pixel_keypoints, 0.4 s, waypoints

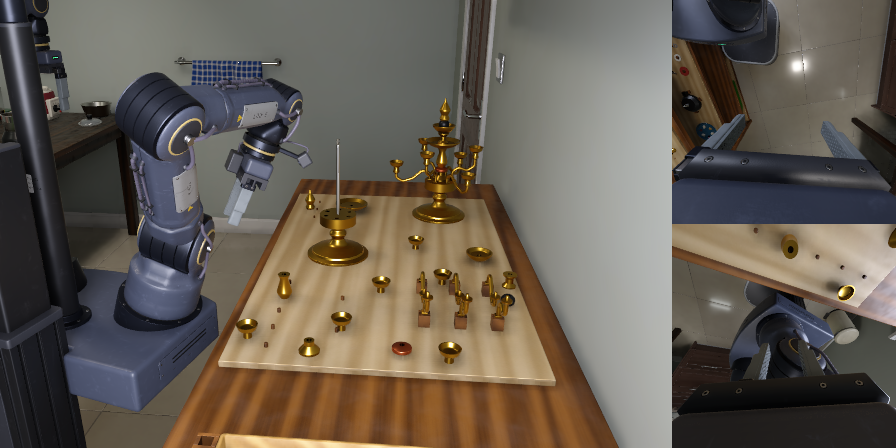R -192 -19 1133, -40 89 22, 30 35 -89, 40. L -687 -284 1431, 0 93 36, -94 -13 33, 110. Base. Camera 581, 0 -93 -36

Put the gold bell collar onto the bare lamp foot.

R483496406447561426441584420 L201241500188317500231322500 B500500500
